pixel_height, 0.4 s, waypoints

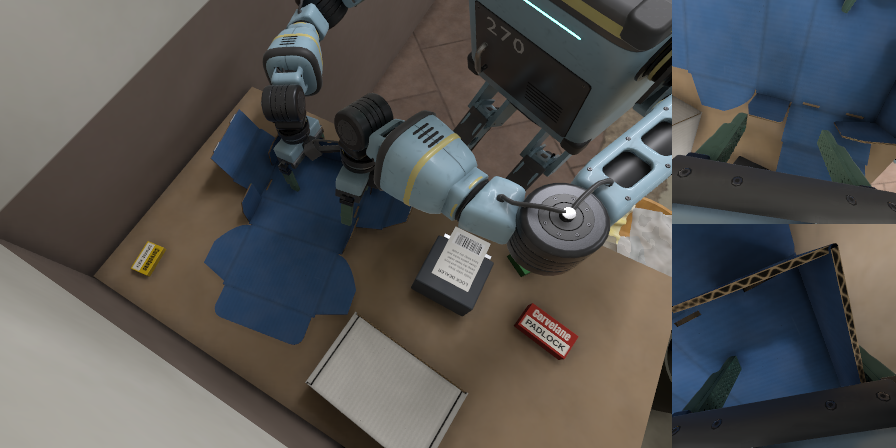R -103 803 493, 13 99 -11, 53 2 85, 110. L 6 699 348, -7 98 -17, 37 18 91, 86. Base. Camera 818, -4 92 39, 100 5 0

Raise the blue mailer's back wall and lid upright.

R309169001505501497501 L353204117498498502500 B500500500
